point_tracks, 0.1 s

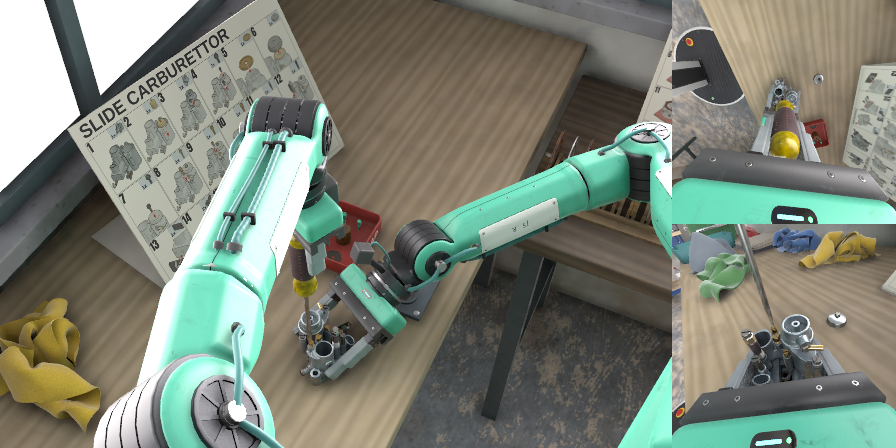R -25 179 1206, -73 68 4, -55 -63 55, 75. L -36 36 1020, 6 62 78, -58 -61 53, 31. Base. Camera 1053, -1 -65 -76
0: (378.9, 291.5, 1.201)
1: (335.8, 372.3, 1.180)
2: (299.8, 325.2, 1.232)
10: (295.8, 188.4, 0.927)
11: (293.8, 239.9, 1.034)
12: (317.5, 266.4, 1.007)
base: (0.000, 0.000, 0.000)

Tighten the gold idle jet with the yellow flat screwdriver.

0: (378.9, 291.5, 1.201)
1: (333.9, 369.8, 1.183)
2: (301.6, 327.6, 1.230)
10: (295.7, 187.9, 0.928)
11: (300.7, 247.3, 1.027)
12: (310.0, 257.7, 1.017)
